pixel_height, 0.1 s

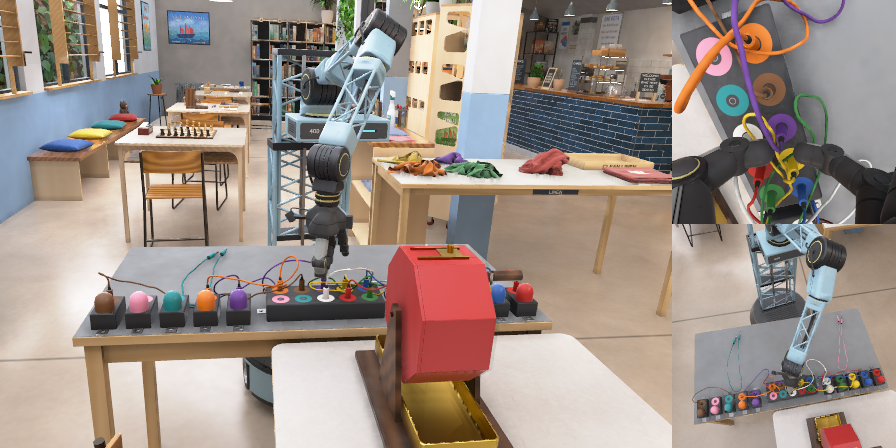R -7 519 1227, 0 100 0, 20 0 98, 18, tips 0 -22 158, 30 124 157, 0 19 160, -30 123 159. Base. Camera 614, 1 31 95, 100 -4 0

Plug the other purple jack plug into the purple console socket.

R323272089500500500492t500503500i500500500m500495500r500503497 B500500500
